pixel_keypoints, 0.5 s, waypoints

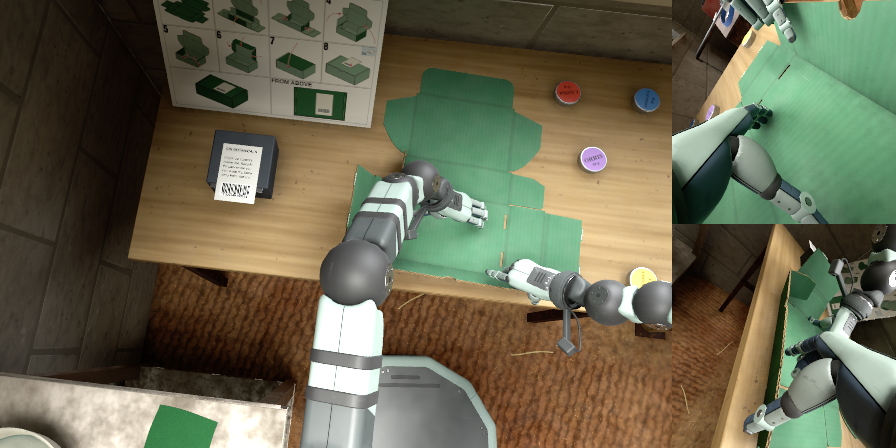R 330 117 992, -1 22 98, -83 -55 11, 60, tips 12 -11 103, 13 87 104, 5 37 63, -8 34 56. L 220 -9 1066, -9 21 97, -99 -14 -6, 81, tips 13 31 89, 18 -110 89, 3 -111 91, -11 -111 87. Base. Camera 1040, 1 -22 -97

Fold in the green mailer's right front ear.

R697571500691596502655569499t500500500i500501499m500500500r500499500 L623475519581491517628501517t500500500i500500500m500501501r500500501 B500500500
